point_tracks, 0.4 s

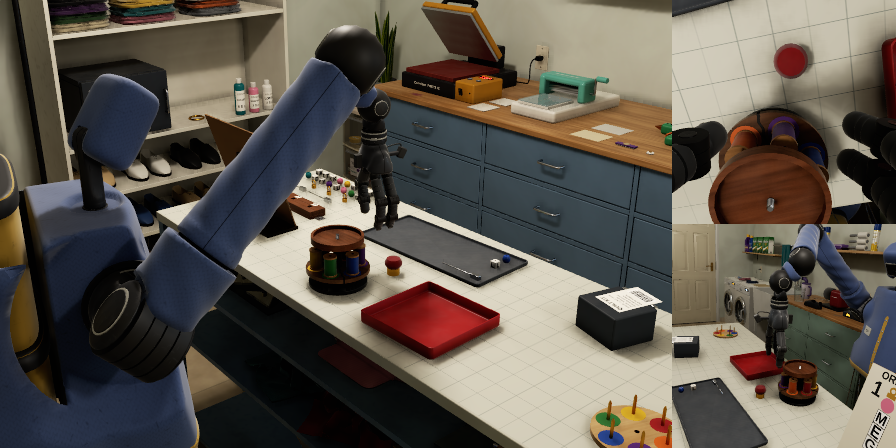R 92 -26 1963, 2 93 38, 39 34 -86, 83, tips 0 -54 177, 15 52 178, -15 52 178. Camera 899, -2 -92 -38
0: (373.1, 164.3, 1.917)
1: (364.2, 205.0, 2.007)
2: (382.7, 219.2, 1.918)
3: (0.000, -0.054, 0.177)
4: (0.015, 0.052, 0.178)
5: (-0.015, 0.052, 0.178)

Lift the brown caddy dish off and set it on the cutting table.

0: (356.6, 161.2, 1.901)
1: (351.8, 200.5, 2.003)
2: (362.3, 218.9, 1.889)
3: (0.000, -0.066, 0.177)
4: (0.015, 0.065, 0.178)
5: (-0.015, 0.065, 0.178)
